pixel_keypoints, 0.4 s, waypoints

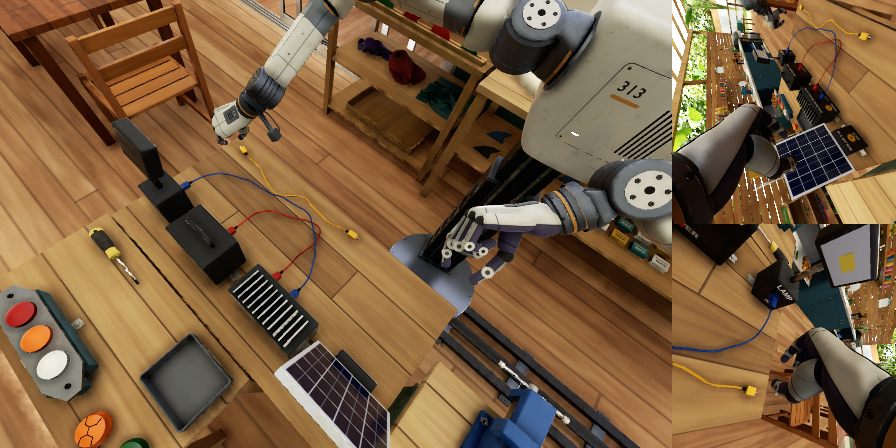R -296 -244 865, -23 10 97, -89 38 -25, 17, tips 14 24 124, 15 70 125, 6 43 74, -10 40 66, -21 39 60. L 194 68 463, -43 85 29, 81 51 -29, 18, tips 15 -24 124, 15 -70 126, 7 -44 74, -10 -40 66, -21 -39 60. Base. Camera 791, 9 -48 -87

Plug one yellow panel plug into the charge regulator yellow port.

R419364618413367590401377581t500500500i500500500m500500500r500500500l500500500 L671462500634573502614555499t501500500i500500500m500500499r500500500l500500500 B500500500
